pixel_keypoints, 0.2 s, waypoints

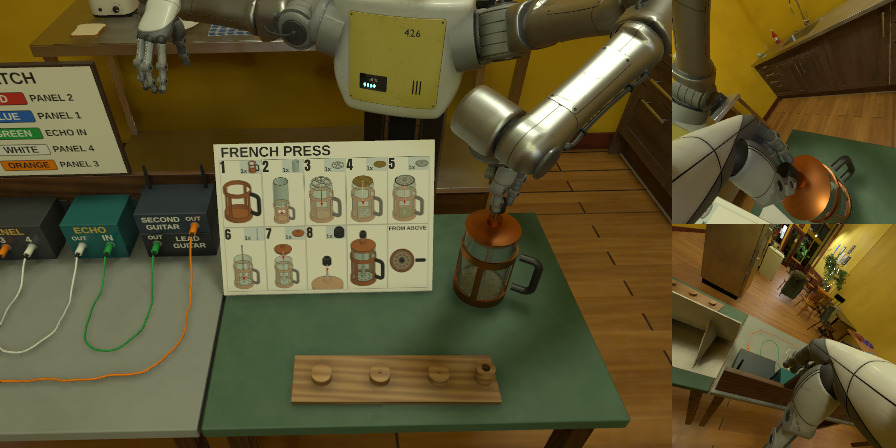R -337 -314 1073, 2 74 67, -30 64 -71, 104, tips 9 -10 133, 25 112 135, 7 113 135, -11 113 131. L 285 -39 893, 2 75 66, -60 54 -59, 18, tips 16 -34 133, 26 -66 135, 6 -70 134, -11 -47 60. Base. Camera 803, -2 -74 -67

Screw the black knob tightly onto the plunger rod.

R324187500353255500322294500 L678375501664470504663458498t495466485i497513495m500522490r500500500 B500500500
